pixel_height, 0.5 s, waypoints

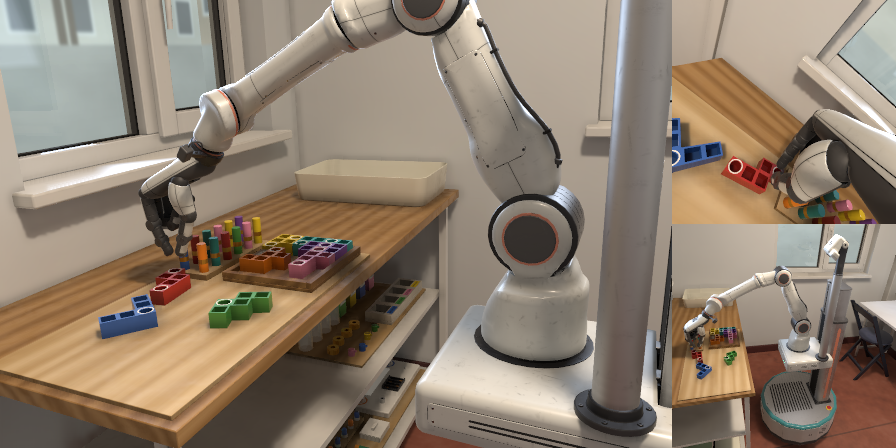R -333 331 1081, -2 100 2, -93 -2 38, 0, tips 22 52 177, 23 81 178, 9 62 106, -14 57 93, -30 55 84. Base. Camera 426, -1 27 96, 100 5 0

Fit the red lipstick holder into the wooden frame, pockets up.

R169262063500500501500t500500500i500500500m500500500r500500500l500500500 B500500500
